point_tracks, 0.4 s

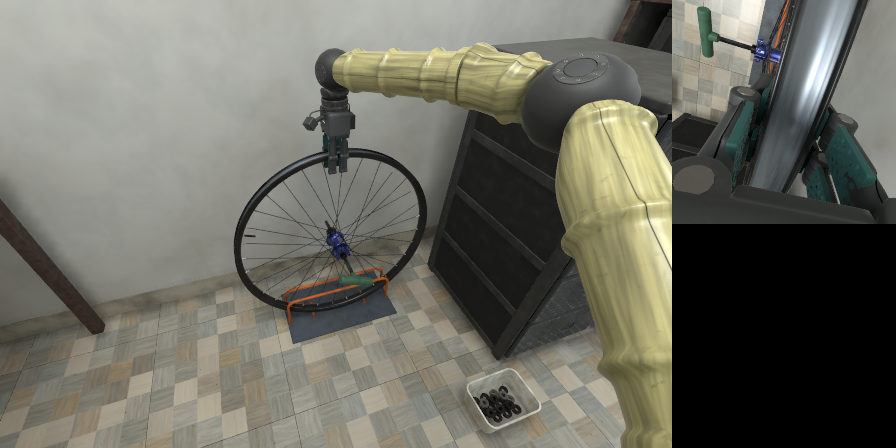R -2 -163 854, 1 79 62, -31 -58 75, 29. Base. Head 8 40. Camera 1031, 0 -76 -65
0: (333.8, 118.1, 0.779)
1: (337.2, 166.5, 0.835)
2: (331.6, 158.5, 0.872)
base: (0.000, 0.000, 0.000)
head: (0.144, 0.701)

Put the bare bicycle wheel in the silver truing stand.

0: (334.0, 103.0, 0.754)
1: (335.6, 151.4, 0.822)
2: (333.3, 148.2, 0.837)
